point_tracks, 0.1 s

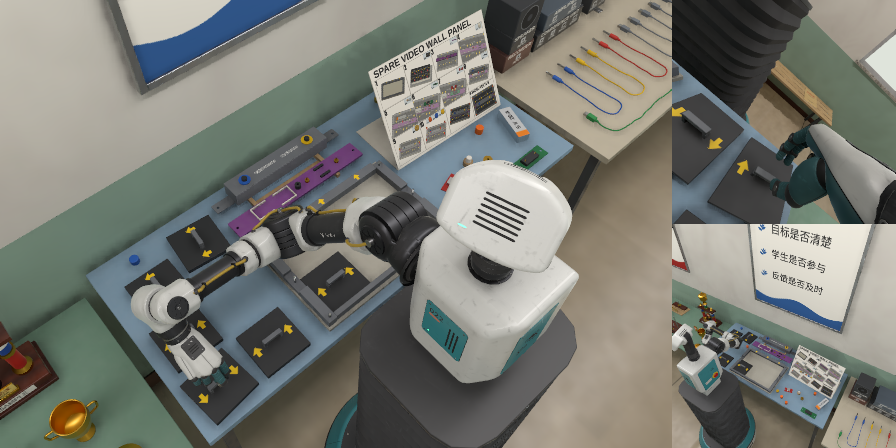R -265 316 1331, 3 57 82, 74 54 -40, 26, tips 15 26 125, 24 67 125, 6 68 125, -10 40 66, -22 39 59. Base. Camera 1367, -1 -57 -82
0: (201.3, 346.5, 1.233)
1: (205.8, 362.3, 1.341)
2: (219.7, 375.9, 1.322)
3: (0.015, 0.026, 0.125)
4: (0.024, 0.067, 0.125)
5: (0.006, 0.068, 0.125)
6: (-0.010, 0.040, 0.066)
7: (-0.022, 0.039, 0.059)
base: (0.000, 0.000, 0.000)

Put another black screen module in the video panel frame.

0: (201.3, 346.5, 1.233)
1: (205.7, 362.3, 1.341)
2: (219.6, 376.0, 1.322)
7: (-0.021, 0.039, 0.059)
base: (0.008, 0.000, 0.000)
